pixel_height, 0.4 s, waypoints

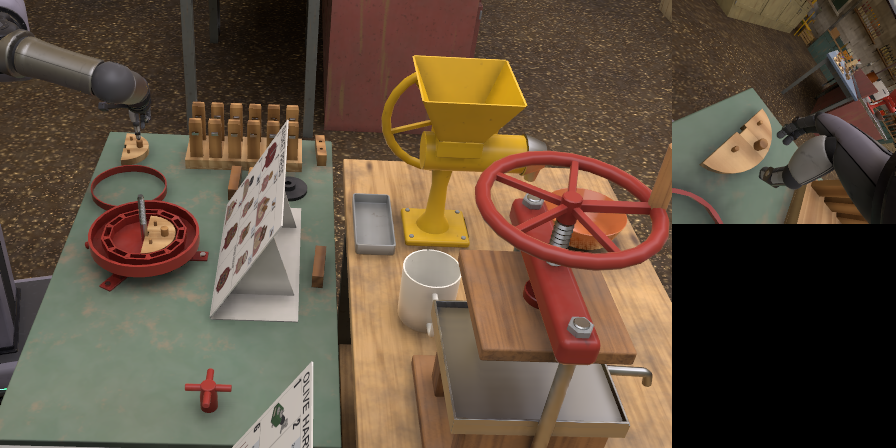R -466 1137 1877, 0 100 -1, -10 1 99, 44, tips 12 11 104, 20 67 105, 6 68 105, -8 34 55. Base. Camera 1225, 4 60 80, 100 -6 0

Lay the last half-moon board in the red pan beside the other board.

R138133060501501499501t500500500i500500500m500499500r500500500 B500500500
